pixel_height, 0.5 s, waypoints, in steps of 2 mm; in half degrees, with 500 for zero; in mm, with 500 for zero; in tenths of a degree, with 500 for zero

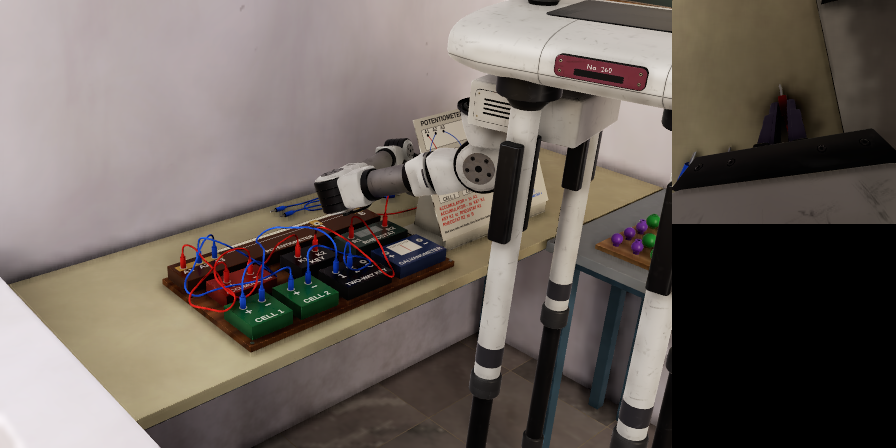R 284 860 2033, 48 76 44, 69 -1 -73, 10. Base. Camera 1676, 1 42 91, 100 -3 0

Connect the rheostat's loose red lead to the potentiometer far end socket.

R392149472484467511490 B500500500
